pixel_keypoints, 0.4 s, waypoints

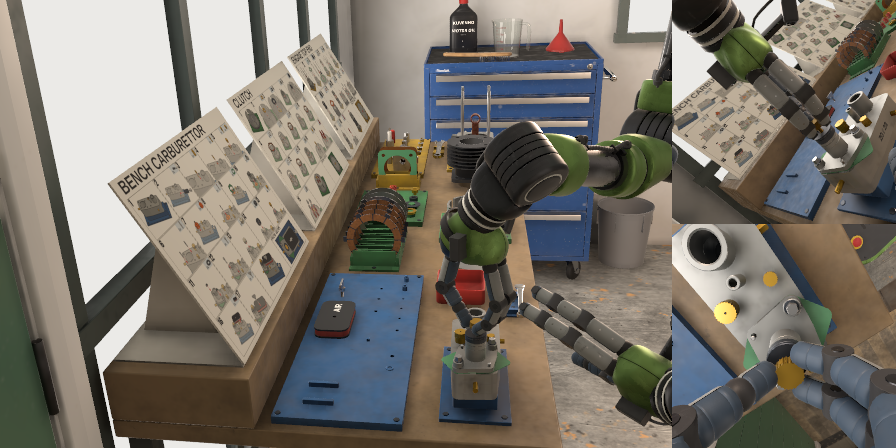R 184 126 967, 8 93 35, 76 17 -62, 7, tips 0 -12 145, 12 13 146, -12 12 146. L 261 127 842, -57 -33 75, 55 53 64, 126, tips 0 75 145, 12 -74 147, -12 -74 147. Base. Camera 608, -6 -93 -37

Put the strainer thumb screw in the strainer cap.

R635517501629639498643645503t500501500i500497500m500498500 L815739500 B500500500
